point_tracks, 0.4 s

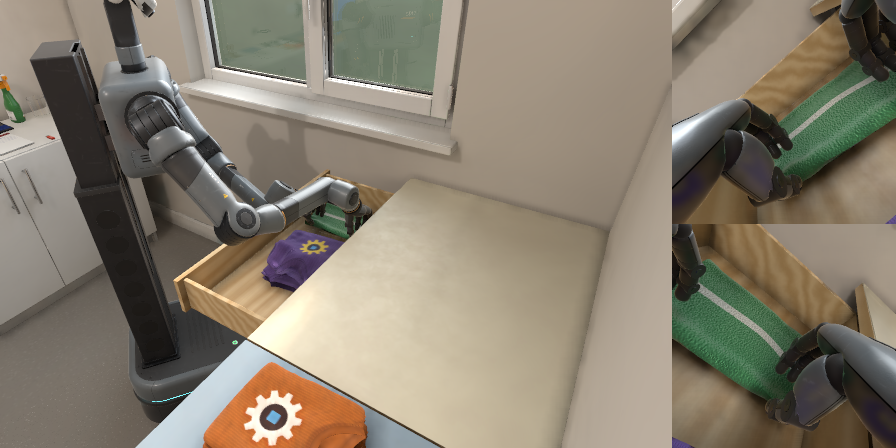R 66 23 1478, -1 84 55, 54 -46 71, 32, tips 17 23 123, 26 71 124, 6 71 124, -15 71 121. L -72 -24 1553, 16 68 71, -57 65 -50, 31, tips 17 -23 123, 26 -71 125, 6 -71 125, -15 -71 121. Base. Camera 911, -2 -82 -57
0: (355.8, 199.1, 1.413)
1: (350.7, 233.6, 1.460)
2: (358.5, 226.4, 1.497)
3: (0.017, 0.023, 0.123)
4: (0.026, 0.071, 0.124)
5: (0.006, 0.071, 0.124)
6: (-0.015, 0.071, 0.121)
10: (307.7, 191.1, 1.468)
11: (310.3, 220.8, 1.541)
12: (318.8, 211.5, 1.566)
13: (0.017, -0.023, 0.123)
14: (0.026, -0.071, 0.125)
15: (0.006, -0.071, 0.125)
16: (-0.015, -0.071, 0.121)
base: (0.000, 0.000, 0.000)

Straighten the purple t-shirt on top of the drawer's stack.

0: (354.7, 180.5, 1.367)
1: (349.5, 216.6, 1.416)
2: (357.8, 209.6, 1.451)
4: (0.026, 0.071, 0.125)
6: (-0.014, 0.071, 0.121)
10: (306.3, 173.3, 1.434)
11: (308.9, 204.5, 1.507)
12: (318.4, 195.5, 1.531)
14: (0.026, -0.070, 0.125)
15: (0.006, -0.070, 0.125)
